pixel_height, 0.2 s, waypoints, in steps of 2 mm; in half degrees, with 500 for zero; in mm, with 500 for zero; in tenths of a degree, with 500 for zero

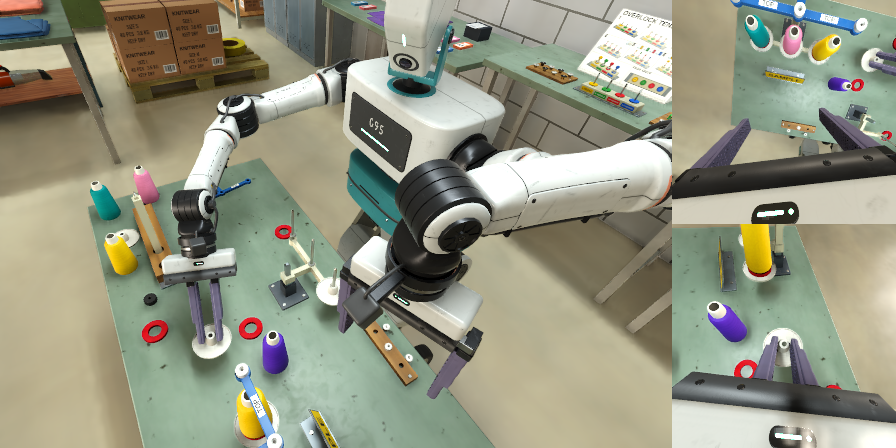R -208 677 358, 13 80 -59, -97 -1 -22, 23. L 98 451 221, 0 100 0, -79 0 61, 128. Base. Camera 1499, 4 70 71, 100 -6 0

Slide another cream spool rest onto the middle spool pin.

R244293436501468501477 L387351524500501500500 B500500500
